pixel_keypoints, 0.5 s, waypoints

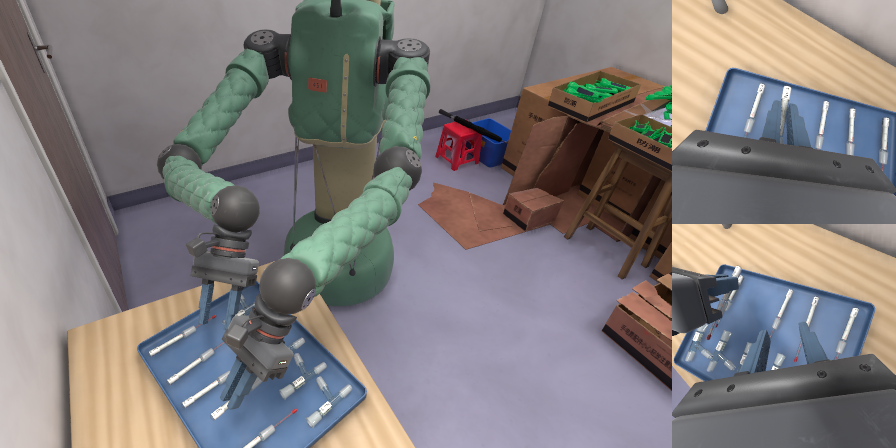R -220 177 811, -16 99 -2, -96 -15 22, 41. L -169 282 716, -45 89 11, -71 -43 56, 10. Camera 762, 0 -77 -64

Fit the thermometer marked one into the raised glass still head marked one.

R460583504450677528431654547 L512620410457698413466713429
